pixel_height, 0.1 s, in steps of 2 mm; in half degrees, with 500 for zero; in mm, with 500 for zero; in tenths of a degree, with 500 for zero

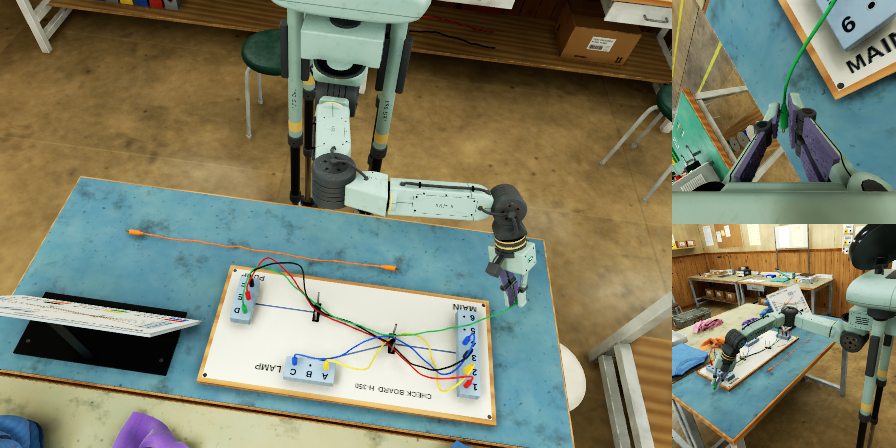R 468 976 497, 31 85 -43, -62 52 59, 11. Base. Camera 1860, 4 82 58, 100 -5 0

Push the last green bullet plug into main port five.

R499296446467487512489 B500500500
